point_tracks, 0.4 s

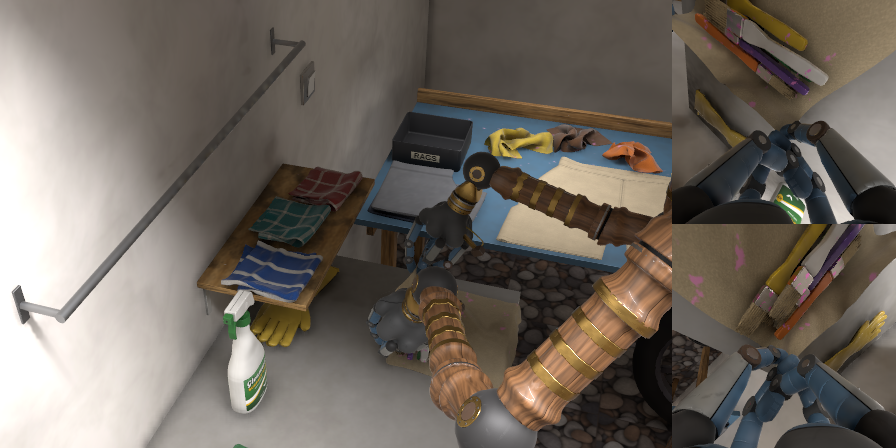R 194 103 1941, -44 78 45, -88 -48 -3, 0, tips 0 -5 175, -25 0 113, 0 13 179, 14 0 152. L 107 247 1748, -25 46 85, 85 53 -3, 0, tips 0 5 175, -25 0 113, 0 -11 178, 15 0 152. Base. Camera 2206, -1 -81 -59
0: (443.7, 227.4, 1.887)
1: (421.8, 269.5, 1.941)
2: (414.3, 265.4, 1.940)
3: (0.000, -0.005, 0.175)
4: (-0.025, 0.000, 0.113)
5: (0.000, 0.013, 0.179)
6: (0.014, 0.000, 0.152)
10: (404.5, 320.0, 1.646)
11: (390.0, 343.2, 1.748)
12: (381.9, 338.2, 1.748)
13: (0.000, 0.005, 0.175)
14: (-0.025, 0.000, 0.113)
15: (0.000, -0.011, 0.178)
16: (0.015, 0.000, 0.152)
base: (0.000, 0.000, 0.000)

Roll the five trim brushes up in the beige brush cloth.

0: (448.5, 225.1, 1.880)
1: (426.3, 267.5, 1.934)
2: (418.8, 263.4, 1.933)
3: (0.000, -0.003, 0.174)
4: (-0.026, 0.000, 0.114)
5: (0.000, 0.003, 0.175)
6: (0.017, 0.000, 0.150)
10: (410.1, 317.8, 1.639)
11: (395.3, 341.4, 1.740)
12: (387.0, 336.2, 1.741)
13: (0.000, 0.003, 0.174)
14: (-0.026, 0.000, 0.113)
15: (0.000, -0.003, 0.174)
16: (0.017, 0.000, 0.150)
